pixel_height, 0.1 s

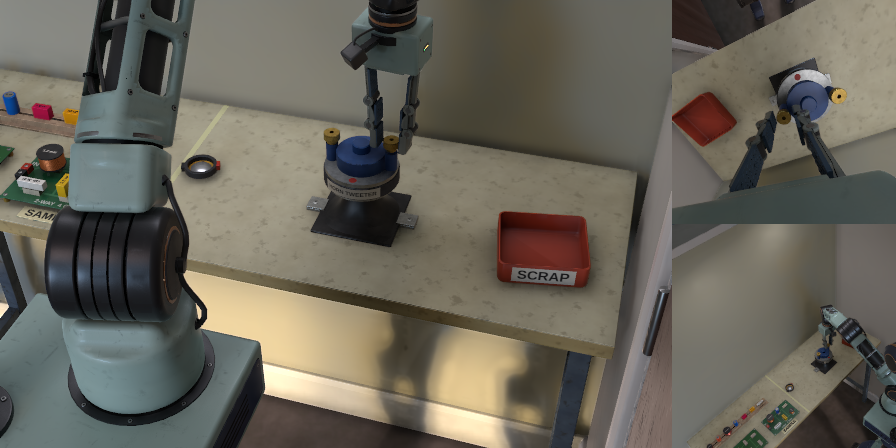R 60 784 1125, 0 100 0, -91 0 42, 31. Base. Camera 944, -2 64 76, 100 2 0

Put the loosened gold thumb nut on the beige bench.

R390134160500485500486 B500500500
